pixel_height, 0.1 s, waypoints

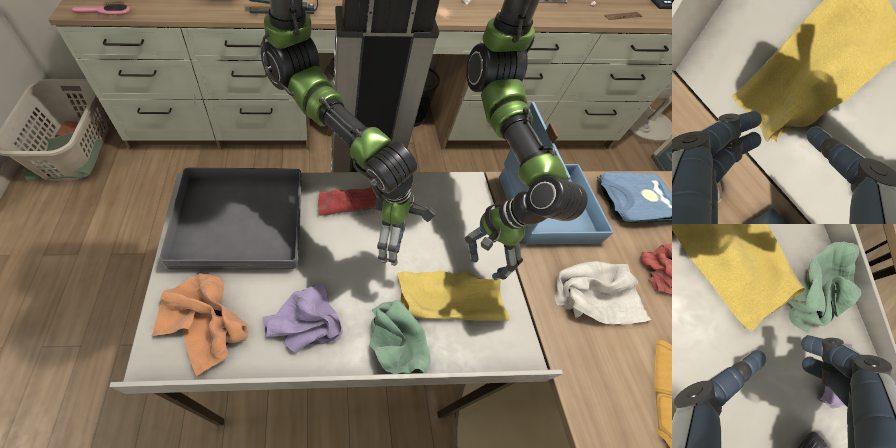R 154 760 429, 2 86 -50, -42 -45 -79, 34, tips 0 -26 145, 12 25 146, -12 25 146. L 370 766 406, 2 96 -28, -67 22 71, 44, tips 0 31 145, 12 -30 146, -12 -30 147. Base. Camera 868, 3 83 55, 100 -3 0

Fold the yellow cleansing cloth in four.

R386255107502513493499t500501500i500500500m500500500 L482267101506481506500t500500500i500500500m500500500 B500500500
